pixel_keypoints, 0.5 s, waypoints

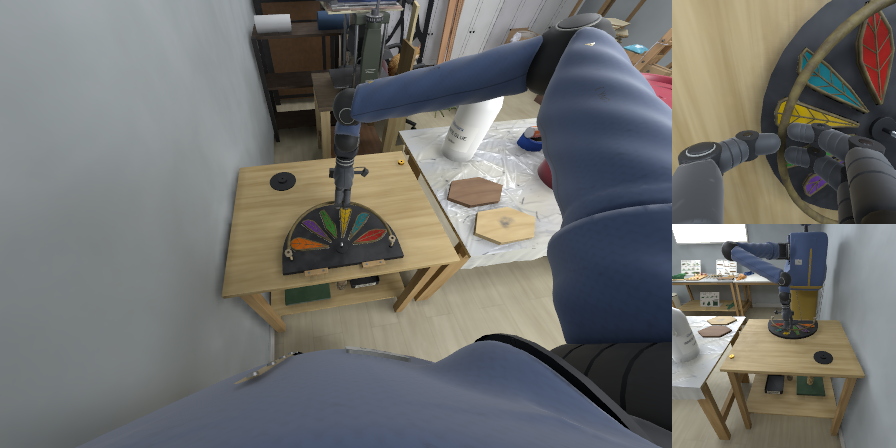R 19 -84 872, -5 65 76, 1 76 -65, 6, tips 0 -16 158, 15 13 161, -15 12 161. Base. Head -4 54. Camera 722, 0 -59 -81

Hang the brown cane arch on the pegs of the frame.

R507432505505467500505471508t500515491i500485490m500488493 B500500500
